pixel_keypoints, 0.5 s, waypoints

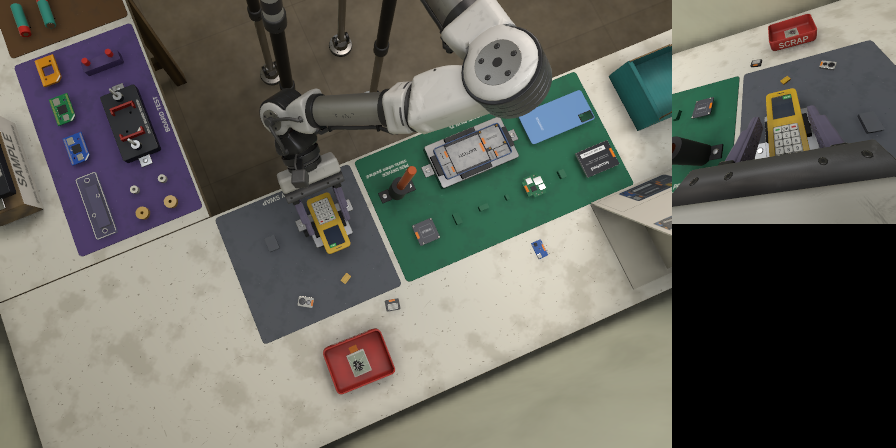R -16 -6 849, 32 82 47, -92 39 -5, 64. Base. Camera 1731, 1 -14 -99

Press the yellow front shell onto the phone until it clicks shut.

R460389417509462424458495422 B500500500
